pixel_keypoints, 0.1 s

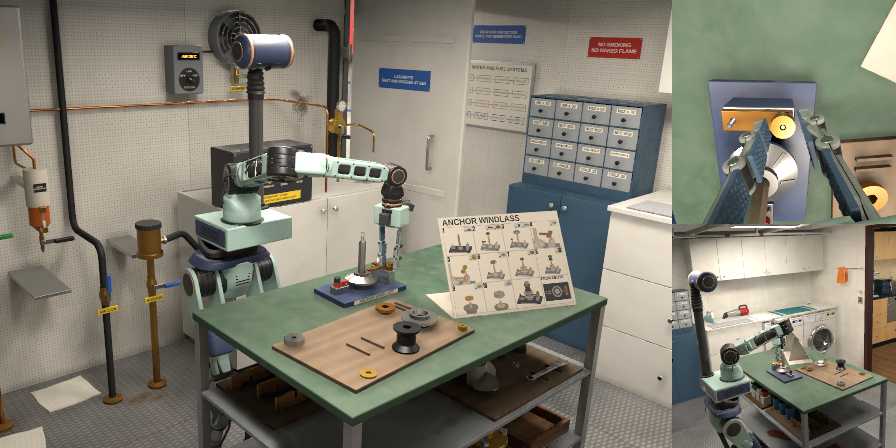R 171 117 2083, -2 96 26, 82 16 -54, 35. Base. Camera 1640, 3 -96 -28

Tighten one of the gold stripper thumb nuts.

R554499500544553495561554506
